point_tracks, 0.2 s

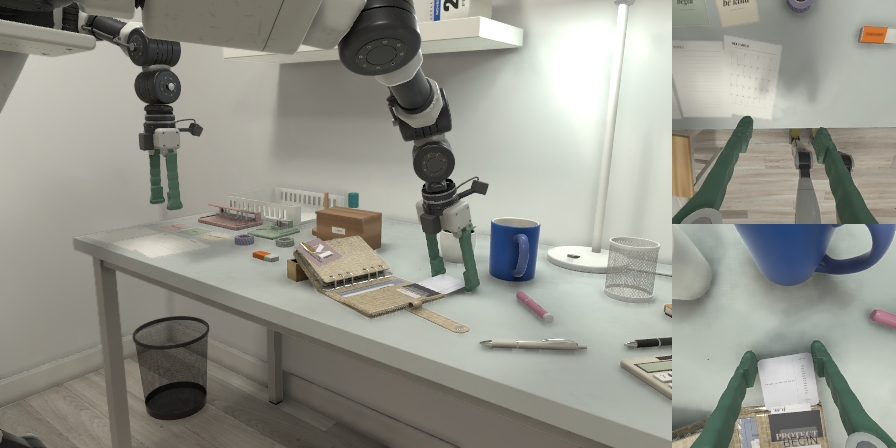R 234 102 1041, 24 88 40, 57 20 -79, 72. L -388 -54 1197, 0 98 22, 65 17 -74, 83. Camera 346, 0 -98 -22
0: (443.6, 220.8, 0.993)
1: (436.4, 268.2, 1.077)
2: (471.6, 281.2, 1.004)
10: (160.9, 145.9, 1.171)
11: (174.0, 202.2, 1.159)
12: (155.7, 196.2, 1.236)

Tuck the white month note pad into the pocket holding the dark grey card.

0: (445.4, 220.2, 0.989)
1: (437.6, 267.0, 1.074)
2: (471.3, 280.5, 1.005)
10: (160.9, 145.9, 1.171)
11: (174.0, 202.2, 1.159)
12: (155.7, 196.1, 1.235)
